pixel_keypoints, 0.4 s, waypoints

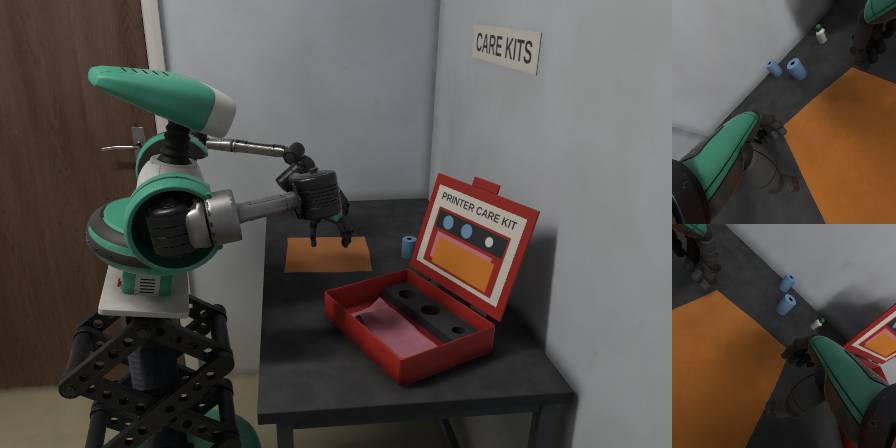R -19 49 1588, 0 93 36, 99 -4 11, 70, tips 15 4 125, 21 89 125, 4 89 125, -12 89 121, -28 92 108. L -24 -27 1768, 0 93 38, -100 -2 6, 70, tips 15 -5 124, 22 -89 125, 4 -90 125, -13 -90 122, -27 -89 109. Base. Camera 716, 0 -93 -37

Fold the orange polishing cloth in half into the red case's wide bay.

R491494515477554516506550515t500501500i500499500m500499500r500500500l500500500 L492463512477514512508516512t500501500i500500500m500500500r500500500l499497499 B500500500
